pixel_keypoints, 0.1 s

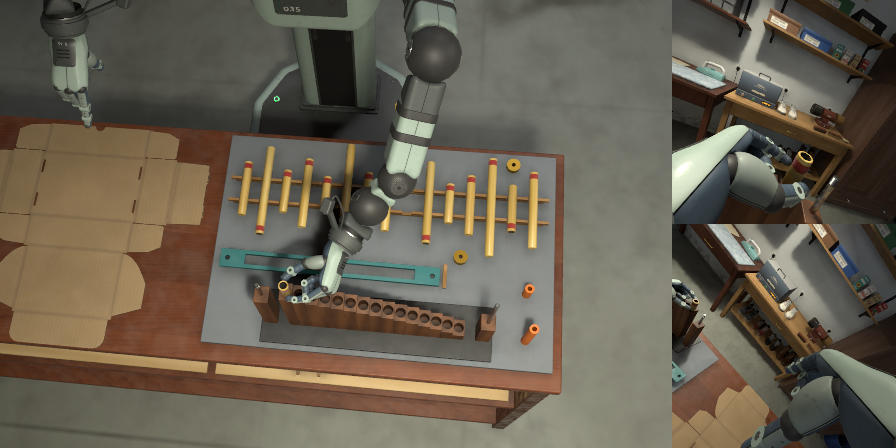R -375 -200 1291, 5 33 94, -10 94 -33, 60, tips 13 -11 103, 13 88 104, 5 37 63, -9 34 56. L -83 112 1479, -92 33 22, -25 -91 32, 15, tips 12 -20 105, 13 -58 105, 5 -37 57, -9 -34 51. Base. Camera 1664, -5 -33 -94

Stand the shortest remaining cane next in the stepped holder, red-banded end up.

R230245500263274499253339501t500500500i500501500m500500500r500500500 L525556499460571500465604499t500503500i500498500m500500503r500500503 B500500500
